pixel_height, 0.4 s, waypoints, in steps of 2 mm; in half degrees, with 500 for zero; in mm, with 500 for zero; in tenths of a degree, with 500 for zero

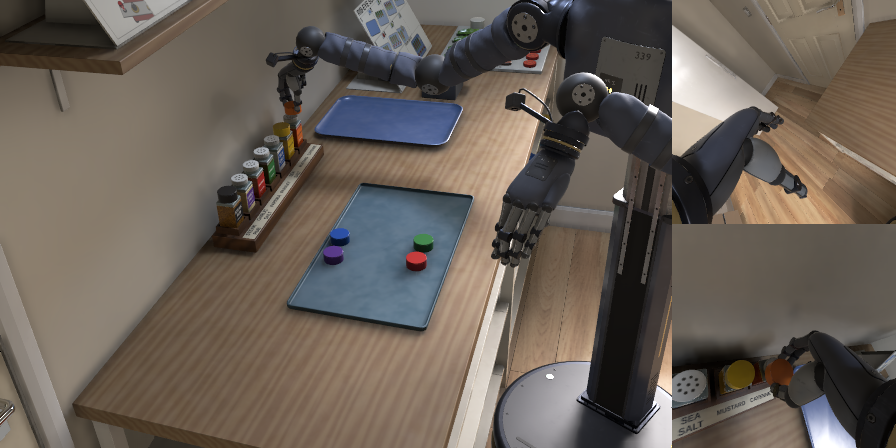R -171 844 1896, 0 100 -1, -53 1 85, 36, tips 15 23 124, 23 74 125, 5 74 125, -10 43 56, -22 42 51. L 241 677 981, 0 100 0, 72 0 70, 96, tips 15 12 123, 21 -106 124, 4 -106 125, -13 -107 122, -28 -104 102. Base. Camera 1882, -4 54 84, 100 7 0

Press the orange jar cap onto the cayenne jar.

R289103515501500501485t503543480i498475493m500477491r500499500l501499501 L522236603 B500500500
